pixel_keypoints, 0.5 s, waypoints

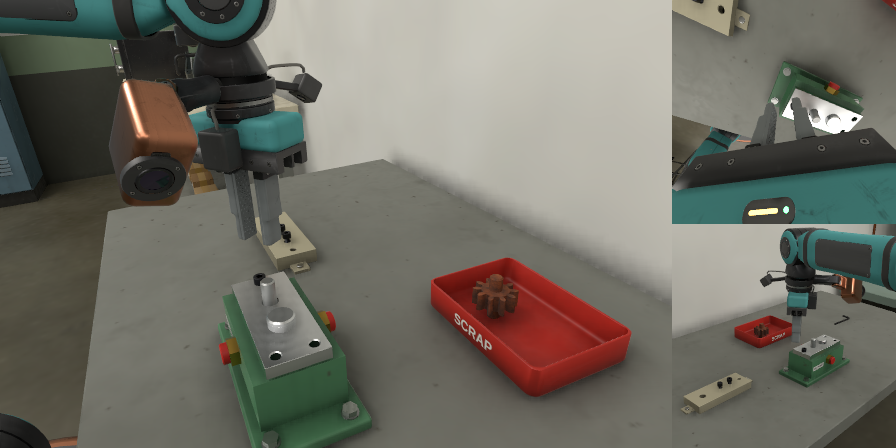R -82 5 480, 6 91 41, 85 17 -49, 23. Camera 323, -7 -91 -42

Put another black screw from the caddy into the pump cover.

R416326620415488565446472653
